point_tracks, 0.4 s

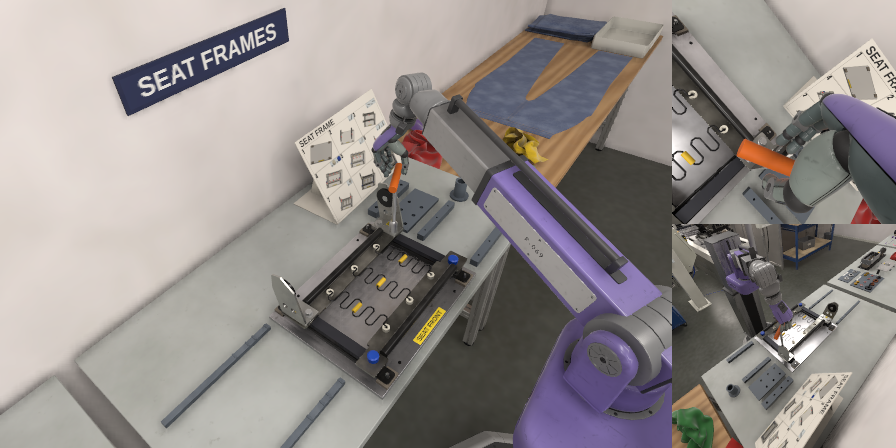R 154 -140 1178, 37 78 50, -81 2 58, 34, tips 15 23 122, 21 72 123, 4 72 123, -13 73 120, -27 75 107. Base. Camera 999, -4 -73 -68
0: (378.9, 129.3, 1.118)
1: (403.1, 168.8, 1.162)
2: (384.6, 170.7, 1.194)
3: (0.015, 0.023, 0.122)
4: (0.021, 0.072, 0.123)
5: (0.004, 0.072, 0.123)
6: (-0.013, 0.073, 0.120)
7: (-0.027, 0.075, 0.107)
base: (0.000, 0.000, 0.000)

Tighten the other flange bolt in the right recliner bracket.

0: (384.4, 141.2, 1.136)
1: (404.6, 179.1, 1.193)
2: (385.3, 180.2, 1.218)
4: (0.021, 0.073, 0.123)
